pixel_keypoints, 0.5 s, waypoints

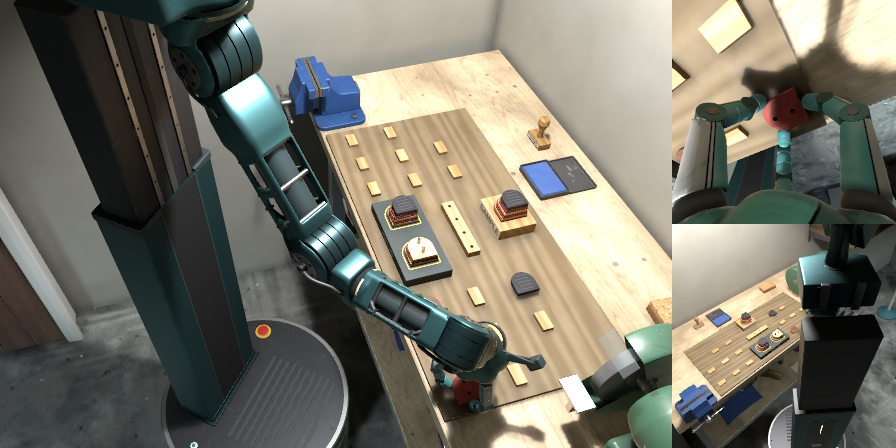R 229 283 1071, 1 66 75, -70 54 -47, 49, tips 0 -32 153, 29 17 153, -28 16 153. Base. Camera 1870, -1 -66 -75

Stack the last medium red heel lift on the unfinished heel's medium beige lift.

R641680489639720486621748494t500528487i466481481m534480480 B500500500
